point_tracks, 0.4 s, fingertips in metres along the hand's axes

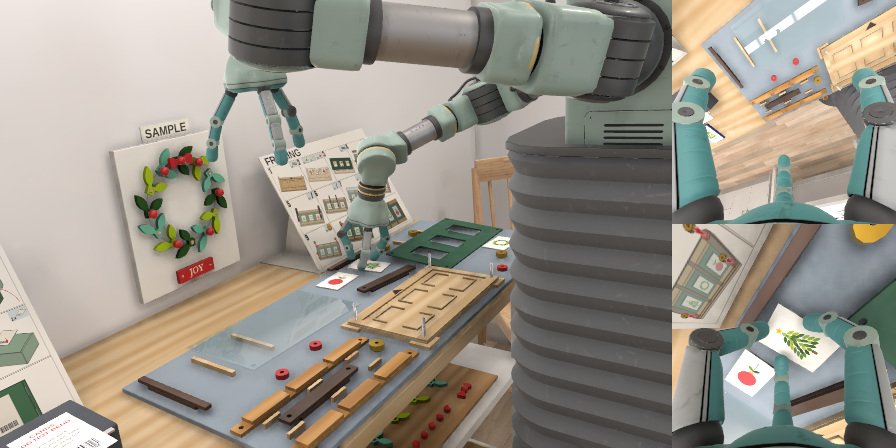R 60 77 1351, -10 91 39, 87 28 -42, 46, tips 0 -26 144, 31 13 146, -30 14 146. L -109 -113 909, 10 95 28, 59 -28 75, 142, tips 0 82 147, 71 -41 147, -71 -41 147. Base. Camera 492, -9 -95 -28
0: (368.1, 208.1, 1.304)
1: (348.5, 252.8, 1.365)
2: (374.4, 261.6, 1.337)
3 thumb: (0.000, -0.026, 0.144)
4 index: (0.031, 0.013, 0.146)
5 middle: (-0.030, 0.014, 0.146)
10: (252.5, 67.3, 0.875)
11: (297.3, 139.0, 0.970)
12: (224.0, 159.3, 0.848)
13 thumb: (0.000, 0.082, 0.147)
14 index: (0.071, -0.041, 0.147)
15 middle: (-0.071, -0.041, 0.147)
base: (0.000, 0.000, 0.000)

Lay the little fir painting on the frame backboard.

0: (370.5, 200.8, 1.261)
1: (353.4, 248.4, 1.319)
2: (374.2, 255.4, 1.296)
3 thumb: (0.000, -0.027, 0.144)
4 index: (0.019, 0.011, 0.143)
5 middle: (-0.019, 0.011, 0.143)
10: (252.4, 67.4, 0.875)
11: (297.1, 139.1, 0.970)
12: (223.9, 159.3, 0.848)
